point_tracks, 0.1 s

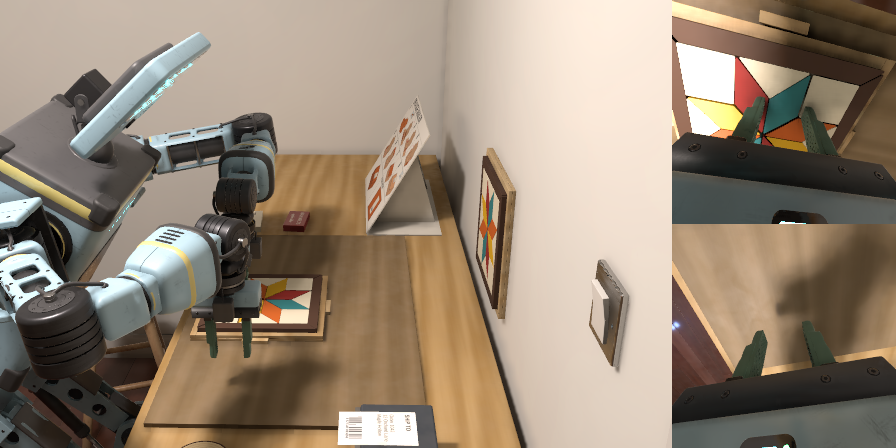R -180 214 1298, 2 92 39, 100 -1 -2, 46. L -197 136 1580, 0 92 39, 4 -39 92, 48. Base. Camera 1600, -1 -92 -39
0: (224.6, 285.5, 1.252)
1: (210.4, 348.2, 1.299)
2: (248.8, 348.0, 1.297)
10: (237.6, 235.5, 1.533)
11: (242.7, 280.9, 1.611)
12: (237.8, 296.1, 1.549)
base: (0.000, 0.000, 0.000)

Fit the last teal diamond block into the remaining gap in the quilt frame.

0: (224.6, 285.4, 1.251)
1: (210.3, 348.1, 1.298)
2: (248.8, 348.0, 1.297)
10: (237.6, 235.4, 1.533)
11: (242.9, 280.2, 1.613)
12: (237.6, 296.6, 1.546)
